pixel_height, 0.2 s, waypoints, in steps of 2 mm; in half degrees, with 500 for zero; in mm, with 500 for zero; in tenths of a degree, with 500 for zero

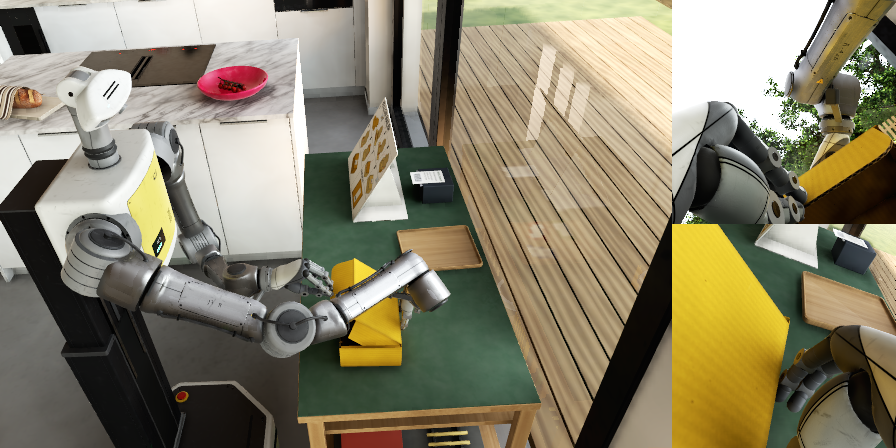R 124 1082 975, -24 97 0, 20 5 98, 44, tips 14 21 134, 25 81 135, 7 81 135, -11 43 72. L -72 988 989, 82 57 -1, -57 82 1, 0, tips 17 -43 134, 26 -52 135, 7 -52 135, -11 -44 67. Base. Camera 1967, -3 61 79, 100 5 0

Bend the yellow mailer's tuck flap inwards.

R401316442500500501501t501500500i501501500m500500500r500500501 L332294481500500500501t500492497i499502499m500502499r500500501 B500500500
